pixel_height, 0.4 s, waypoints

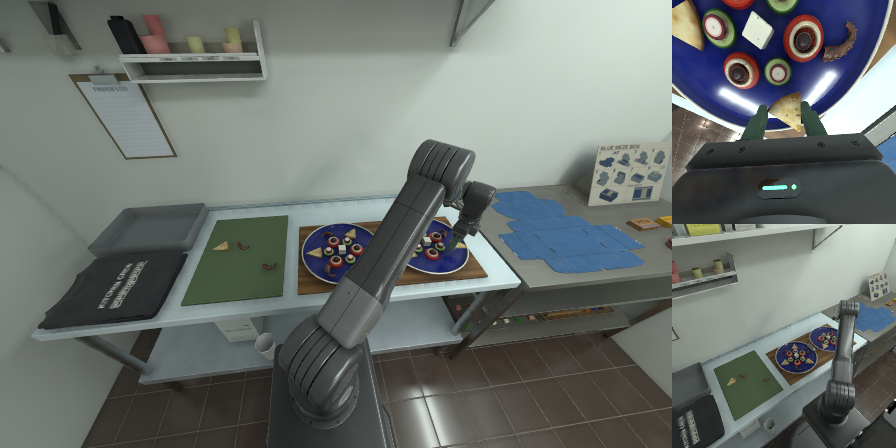R 463 639 595, 0 100 0, 71 0 70, 47. Base. Head -7 42. Camera 718, 0 67 74, 100 0 0

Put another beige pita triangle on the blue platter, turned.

R451248045500500500497 B500500500 E501500
